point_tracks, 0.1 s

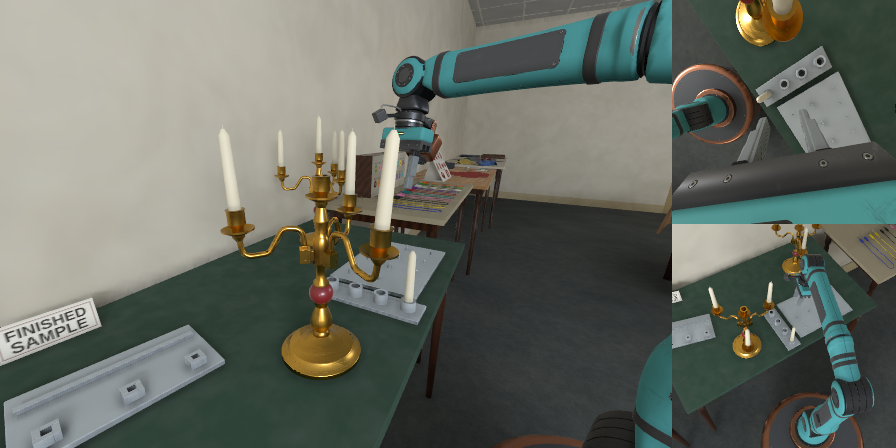R 147 -98 716, -14 98 17, -67 -22 71, 42. Base. Camera 411, 1 -96 -28
0: (407.0, 128.3, 0.696)
1: (409.0, 182.8, 0.694)
2: (387.4, 179.6, 0.738)
base: (0.000, 0.000, 0.000)

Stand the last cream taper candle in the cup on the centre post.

0: (421.9, 157.9, 0.705)
1: (419.5, 211.5, 0.699)
2: (399.8, 206.1, 0.748)
